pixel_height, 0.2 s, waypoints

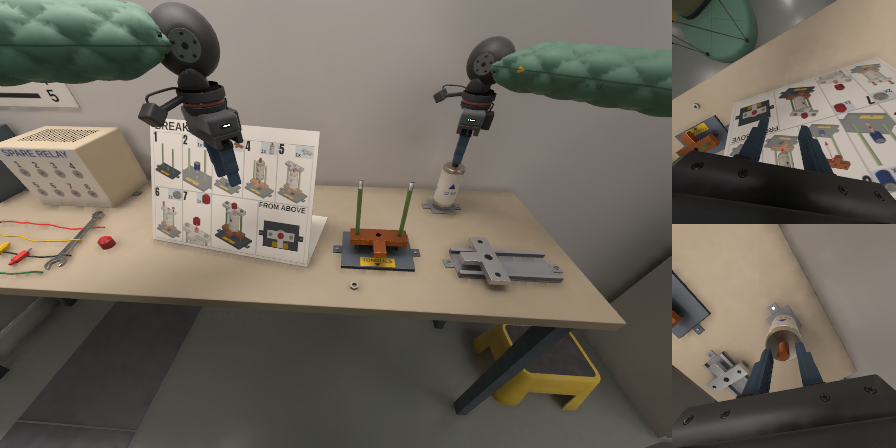R 322 286 617, 0 100 0, 42 0 91, 32. L -212 240 434, 0 100 0, -72 0 69, 42. Camera 453, 0 65 76, 100 0 0

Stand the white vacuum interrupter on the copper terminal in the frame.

R456160153500501500500 L226174213
